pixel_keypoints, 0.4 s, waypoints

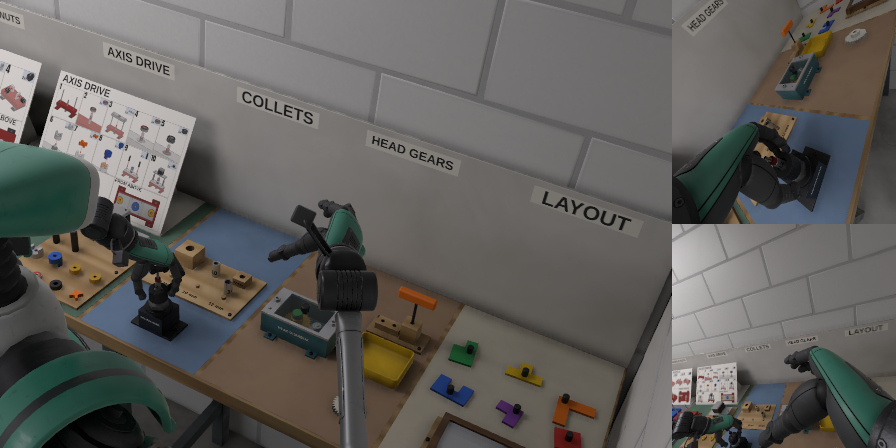R -50 10 1152, -62 2 78, 62 -60 51, 96, tips 15 -12 123, 21 106 124, 4 106 125, -13 107 122, -28 104 102. L -367 138 1598, -11 81 57, -89 17 -41, 43, tips 15 -18 125, 23 -75 126, 6 -76 125, -10 -40 65, -22 -39 59. Base. Camera 1148, 10 -82 -57

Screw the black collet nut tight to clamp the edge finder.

R517507500t500500500 L321528501311611492332585509t500500500i500500500r500500500l501500501 B500500500
